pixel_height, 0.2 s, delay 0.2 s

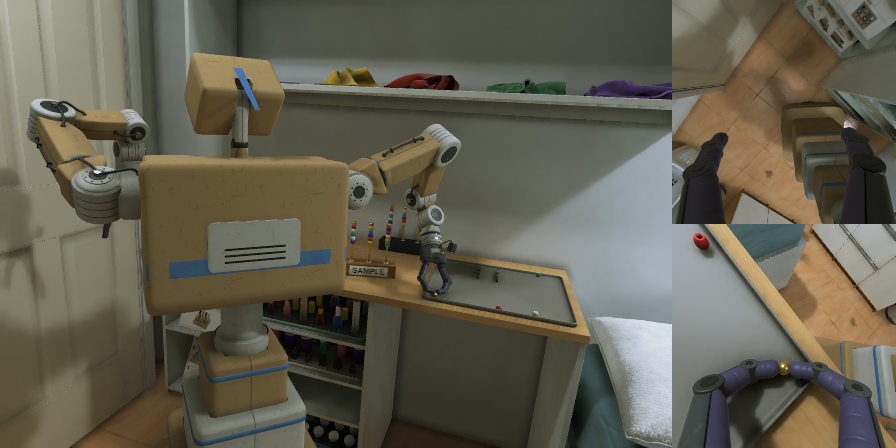R 314 510 1222, 5 82 -57, -85 -26 -46, 9, tips 0 -13 130, 0 13 130. L -562 385 1275, 0 100 0, 91 0 41, 126, tips 0 75 146, 0 -74 147. Base. Camera 521, 1 25 97, 100 -5 0

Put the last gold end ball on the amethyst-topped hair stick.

R438294011500500500497t500501500i500499500 L133231136 B500500500
